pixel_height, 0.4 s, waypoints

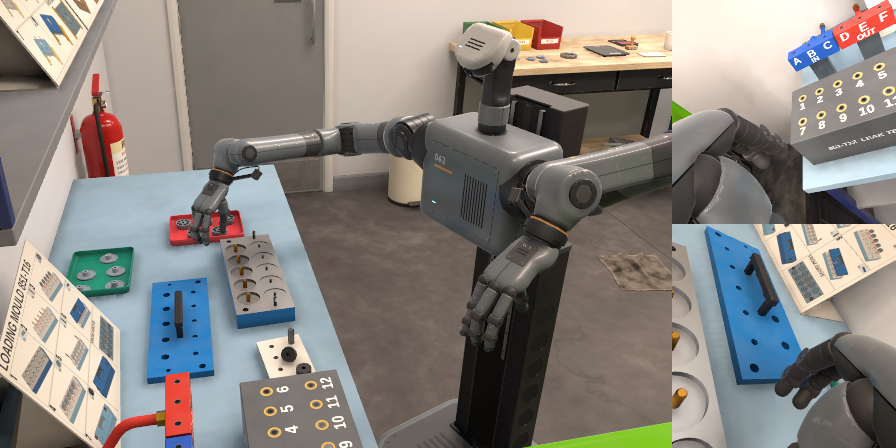R -316 831 1537, -3 100 -3, -50 -4 -87, 61, tips 17 8 123, 27 85 125, 6 86 124, -13 40 67. L 256 598 840, 0 100 0, 79 -1 61, 96, tips 17 13 122, 29 -106 123, 6 -107 125, -18 -107 121. Base. Camera 928, 0 46 89, 100 -1 0

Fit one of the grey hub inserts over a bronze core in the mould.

R194217071502540497501t500500500i500500500m500500500r500500500 L497317330 B500500500
